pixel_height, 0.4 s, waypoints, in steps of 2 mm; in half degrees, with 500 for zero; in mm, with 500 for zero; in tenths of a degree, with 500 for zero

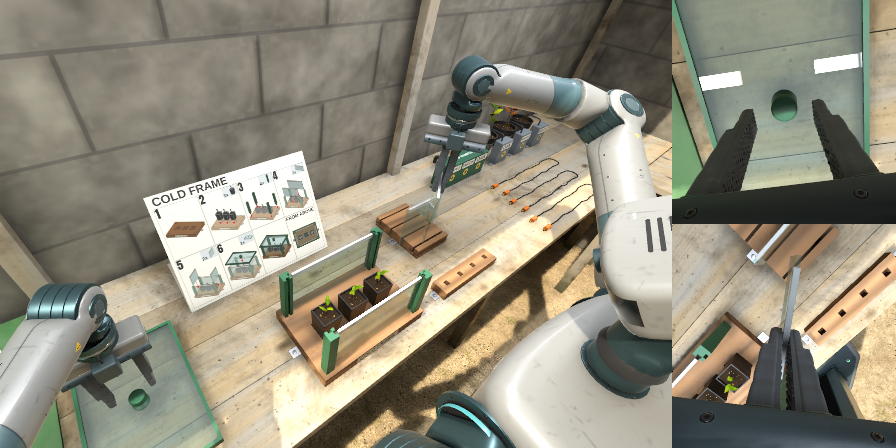R 289 471 687, 0 100 0, 96 0 -29, 5. L -336 684 270, 0 100 0, 80 0 60, 58. Base. Camera 1612, 5 67 74, 100 -7 0

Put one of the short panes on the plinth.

R426190584500442500495 L130387464 B500500500
